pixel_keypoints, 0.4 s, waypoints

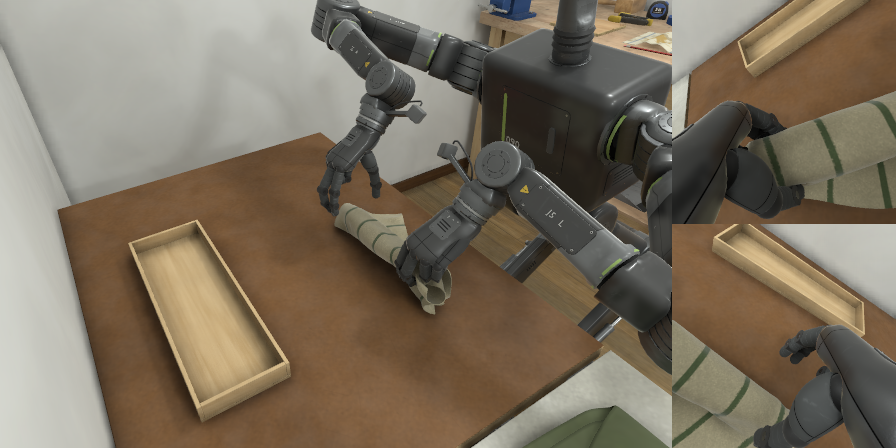R 36 -47 924, 10 86 50, -86 32 -39, 83, tips 15 -2 124, 24 96 126, 6 96 125, -10 40 66, -21 39 60. L 140 83 805, -4 71 70, 86 -32 39, 28, tips 14 -19 124, 24 -68 125, 7 -57 123, -10 -43 56, -22 -42 51. Base. Camera 619, -3 -80 -60

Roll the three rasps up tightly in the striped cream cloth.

R512382507540457508493482506t499500500i500500500m500500500r500500500l500500500 L595518520590586514575596521t503482497i498511498m500504498r500500500l501501502 B500500500
